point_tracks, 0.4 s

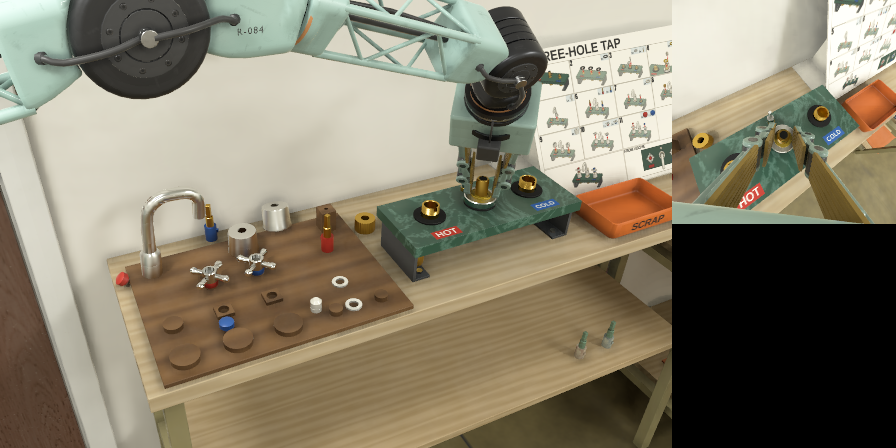R 253 -73 1157, 12 43 90, 97 16 -20, 34. Camera 720, 1 -82 -57
0: (488.3, 143.3, 1.050)
1: (466.5, 178.2, 1.163)
2: (498.1, 182.7, 1.152)

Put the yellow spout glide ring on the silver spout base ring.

0: (488.4, 144.0, 1.050)
1: (463.1, 178.3, 1.164)
2: (501.5, 183.8, 1.151)
